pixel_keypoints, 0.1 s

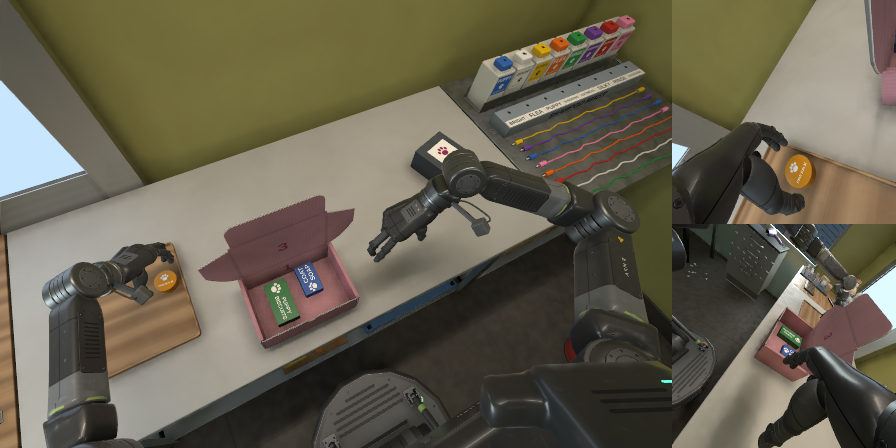R 141 50 788, -3 50 87, -92 33 -22, 96, tips 15 -12 123, 24 104 125, 6 106 125, -10 40 66, -21 39 60. L -420 122 825, -4 49 87, -22 84 -49, 73, tips 15 -3 124, 24 -91 126, 6 -91 125, -10 -40 66, -22 -39 59. Base. Camera 859, 4 -49 -87

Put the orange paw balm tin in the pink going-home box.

R572491500583518500538545499t500500500i500501499m500499500r500500500l500500500 L301546513318608509330549513t500500500i500500500m500500500r500500500l500500500 B500500500
